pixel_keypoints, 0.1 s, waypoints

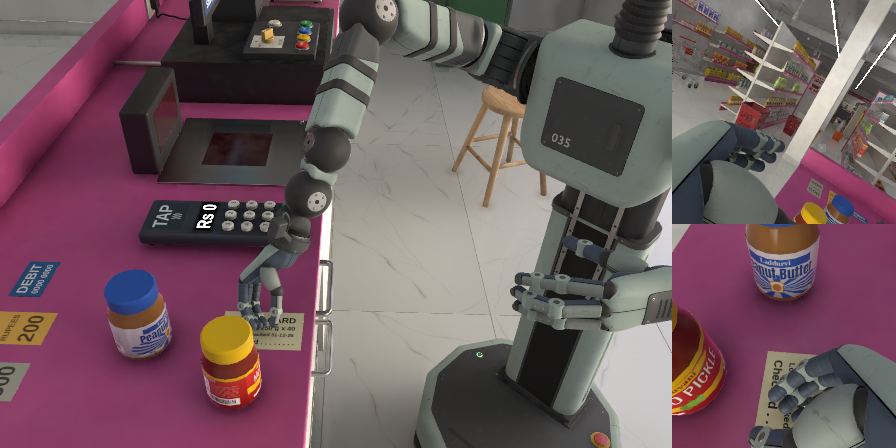R -108 145 891, 12 98 -14, -85 18 50, 22, tips 13 22 105, 18 57 105, 3 57 105, -11 57 102. L 207 38 576, -72 -29 63, 69 -37 62, 81, tips 13 10 103, 18 -89 104, 3 -89 105, -11 -90 102. Camera 707, 1 -79 -62

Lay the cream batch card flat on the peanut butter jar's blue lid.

R419528502438644503418647501t500500500i500500500m500500500r500500500 L845628499734527500686590499
